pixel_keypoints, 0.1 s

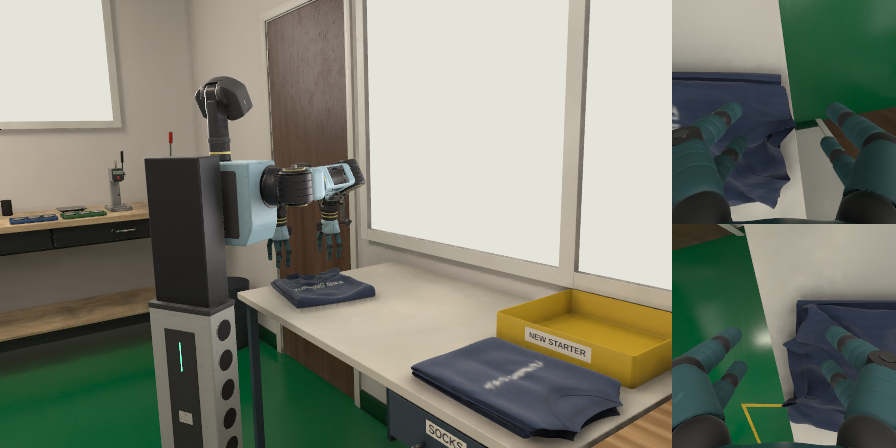R -27 108 2020, -2 96 28, 41 26 -87, 74, tips 19 -45 131, 19 45 131, -19 45 131, -19 -45 131. L -209 132 1930, -1 97 25, -42 -23 88, 75, tips 19 46 131, 19 -45 131, -19 -45 131, -19 45 132. Base. Camera 532, -3 -99 -16

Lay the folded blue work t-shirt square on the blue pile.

R493498491488538491500549485t500500500i500500500m500500500r500500500 L444507493439550494449561488t500500500i500500500m500500500r500500500
